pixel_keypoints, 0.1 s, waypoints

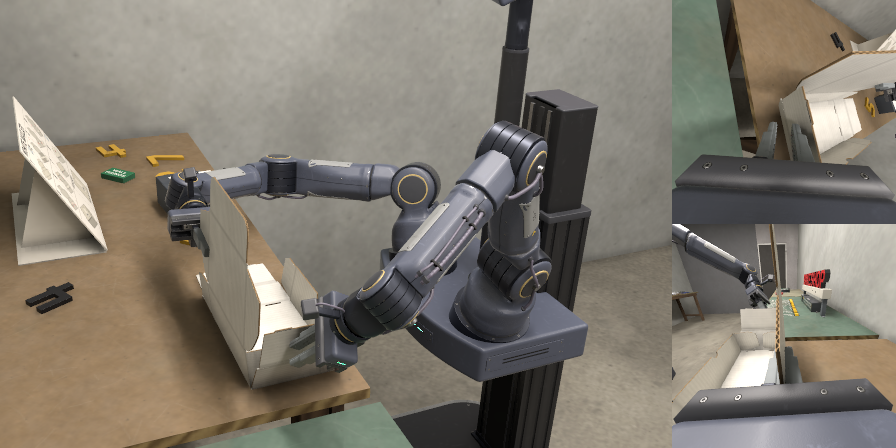R -242 48 1488, 37 52 -77, -92 9 -38, 3. L -60 207 1258, -62 45 64, -3 -83 55, 20. Base. Camera 844, 2 -90 -43

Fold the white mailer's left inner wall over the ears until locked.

R359490500378538499369539501 L506649504461662509460713500 B500500500
